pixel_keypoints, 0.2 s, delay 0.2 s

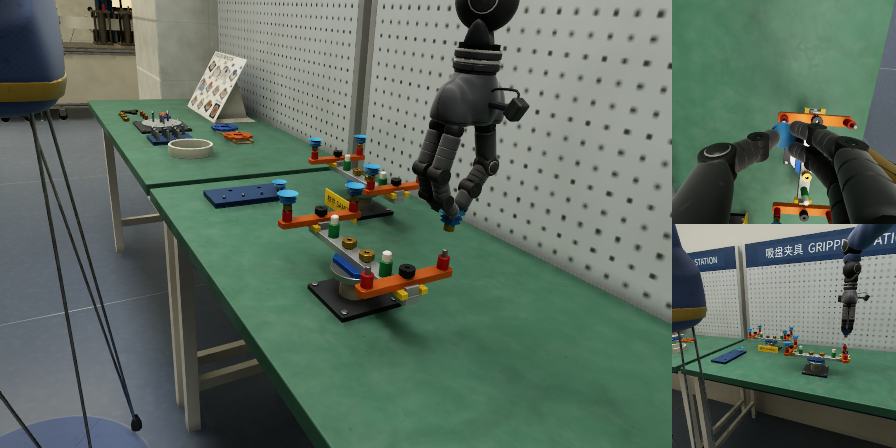R 171 -36 718, -7 92 38, -86 14 -49, 11, tips 0 -17 177, 15 17 179, -15 17 178. Base. Camera 446, 6 -92 -38

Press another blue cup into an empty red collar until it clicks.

R629345506621466501610469509t500510496i500493498m500492497
